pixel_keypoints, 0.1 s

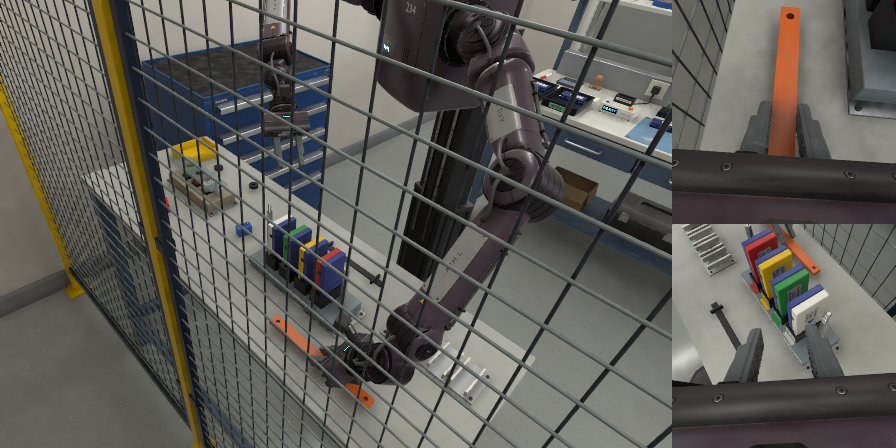R -109 -149 1064, 15 98 -13, -95 11 -28, 40. L -34 273 911, -60 17 78, 68 -41 61, 23. Base. Camera 1651, 9 -78 -62

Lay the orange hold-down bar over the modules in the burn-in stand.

R447337500 L522684472489673471479686478 B500500500
